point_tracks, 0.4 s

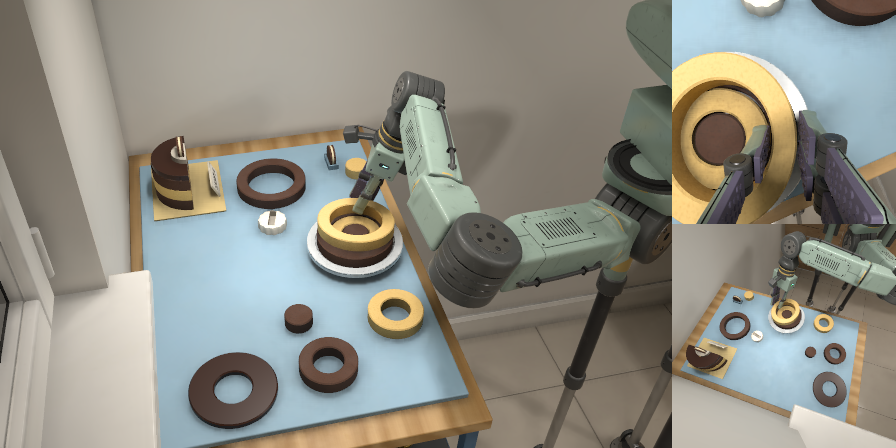R 49 -46 1352, -34 66 67, 19 -65 74, 23. Base. Camera 943, 0 -75 -66
0: (386.6, 151.2, 1.272)
1: (359.3, 205.7, 1.336)
2: (363.1, 191.0, 1.368)
base: (0.000, 0.000, 0.000)

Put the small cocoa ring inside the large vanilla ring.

0: (386.8, 146.8, 1.266)
1: (359.0, 202.9, 1.328)
2: (363.5, 186.1, 1.365)
